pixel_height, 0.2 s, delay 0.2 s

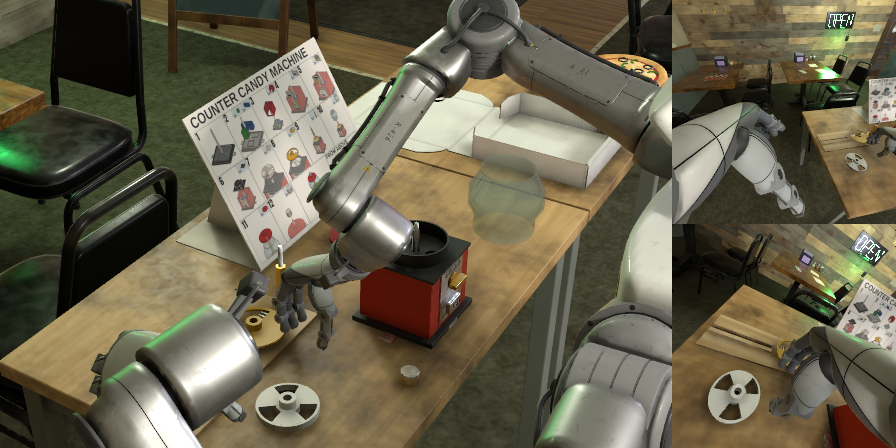R -51 979 1242, -8 99 -9, -72 0 70, 49, tips 13 16 135, 25 82 136, 7 82 136, -11 82 131. L -155 700 798, 22 84 50, 91 0 -40, 104, tips 9 10 133, 25 -112 135, 6 -113 135, -11 -113 131. Base. Camera 1092, 0 54 84, 100 0 0

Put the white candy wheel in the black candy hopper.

R286359094502505499494t501505499i500499500m500499500r500500500 L181387392500500500500t500500500m500500500 B500500500
